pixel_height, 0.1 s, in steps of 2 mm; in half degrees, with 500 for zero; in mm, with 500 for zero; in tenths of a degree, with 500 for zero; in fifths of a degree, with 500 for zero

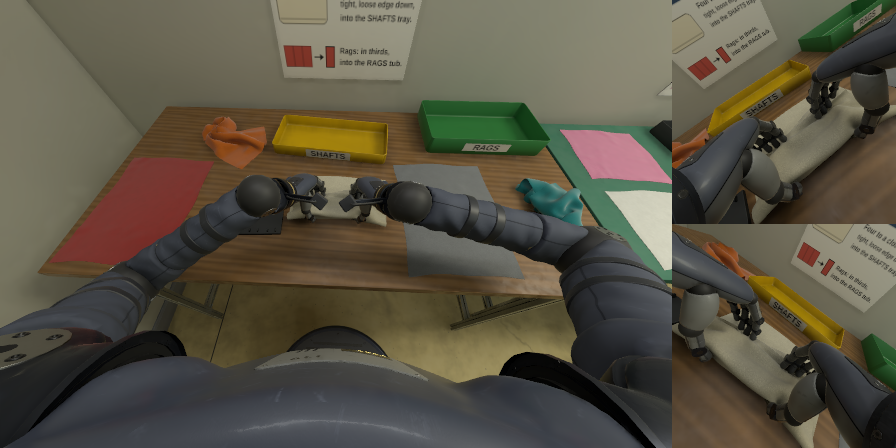R 56 482 352, -20 98 9, -16 -12 98, 55, tips 15 12 125, 21 82 126, 4 82 126, -13 83 122, -28 85 110. L -52 480 358, 21 97 7, -25 12 -96, 64, tips 15 -7 124, 21 -87 125, 4 -86 125, -13 -85 122, -27 -86 110. Base. Head 3 58. Camera 1351, 0 85 53, 100 0 0

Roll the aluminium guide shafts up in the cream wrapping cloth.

R356208434500500500498t500503500i500497500m500498500r500496500l501496500 L315206434500500500482t501487500i499505501m500502500r500504500l500504500 B500500500
